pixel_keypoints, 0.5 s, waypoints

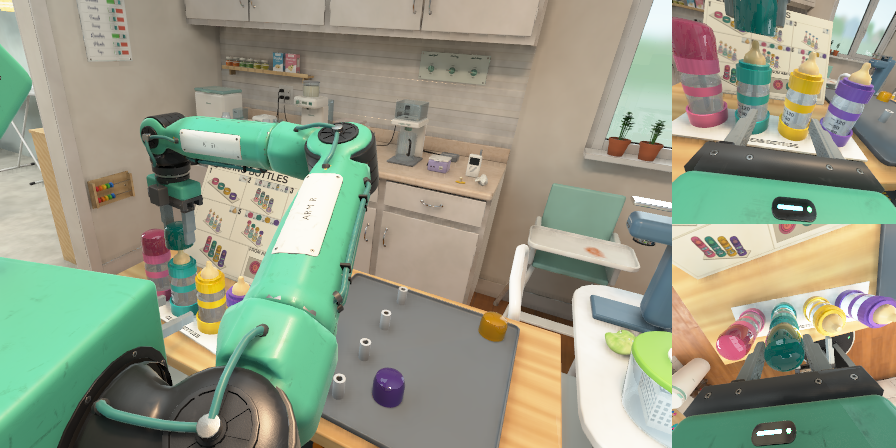R -327 20 830, -6 91 42, 83 28 -49, 55. L -326 172 796, 54 -23 81, 83 29 -48, 77. Base. Camera 585, 6 -91 -42

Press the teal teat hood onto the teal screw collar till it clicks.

R338446512335519508354532514 L278667500353641500322613500
